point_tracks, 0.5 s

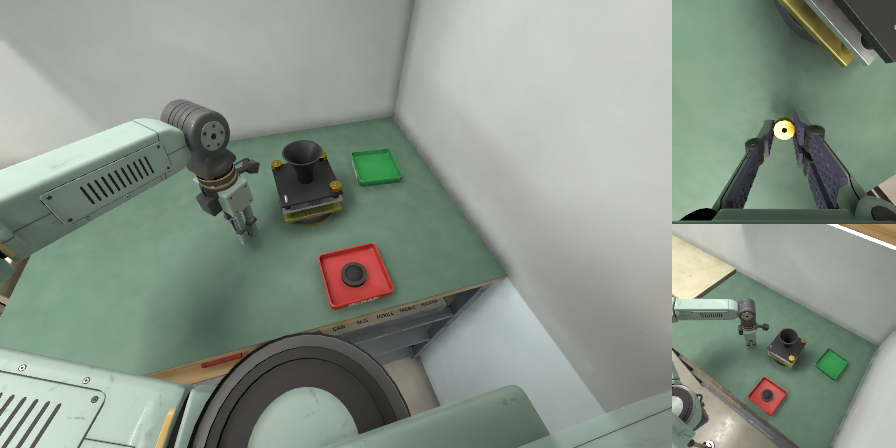R -204 12 590, 0 62 79, 84 42 -33, 24. Base. Head -15 52. Camera 520, 0 -62 -79
0: (223.5, 189.3, 0.495)
1: (234.2, 224.3, 0.597)
2: (248.8, 233.0, 0.582)
base: (0.000, 0.000, 0.000)
head: (-0.266, 0.905)

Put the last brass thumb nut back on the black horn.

0: (228.1, 149.4, 0.441)
1: (238.0, 201.9, 0.532)
2: (255.9, 197.5, 0.539)
